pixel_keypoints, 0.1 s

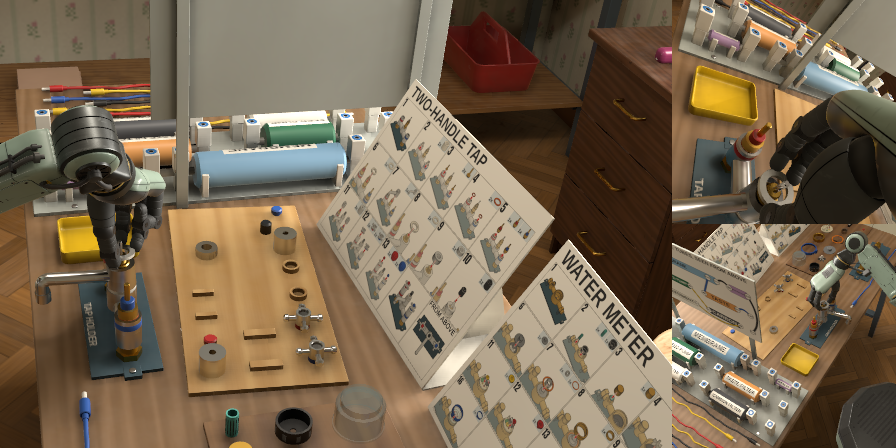R -295 32 1346, -9 83 55, 23 -52 82, 31, tips 19 31 148, 31 82 150, 8 80 150, -13 50 69. Base. Camera 929, 9 -83 -55

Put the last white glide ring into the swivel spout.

R283423501281545505291525496t502506499i500498499m500496498r500501499 B500500500
